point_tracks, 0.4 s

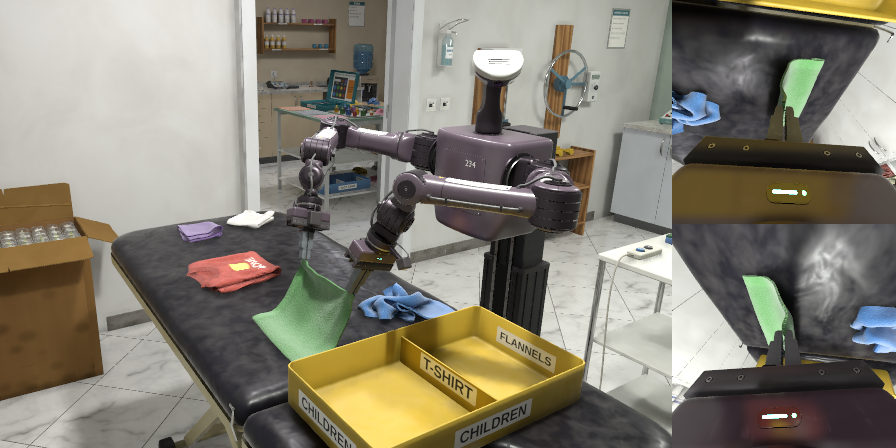R -83 83 1600, -9 99 -14, 86 15 49, 2. L 39 148 1403, -44 80 42, -78 -11 -61, 3. Base. Camera 1576, 2 -95 -31
0: (307.9, 209.6, 1.617)
1: (300.0, 253.8, 1.594)
2: (307.5, 254.8, 1.606)
10: (375.8, 246.2, 1.353)
11: (347.9, 286.5, 1.396)
12: (355.4, 287.0, 1.410)
base: (0.000, 0.000, 0.000)

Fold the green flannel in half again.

0: (319.3, 218.7, 1.644)
1: (316.6, 263.1, 1.630)
2: (323.2, 263.0, 1.639)
10: (388.0, 256.0, 1.380)
11: (365.9, 296.1, 1.432)
12: (372.4, 295.4, 1.443)
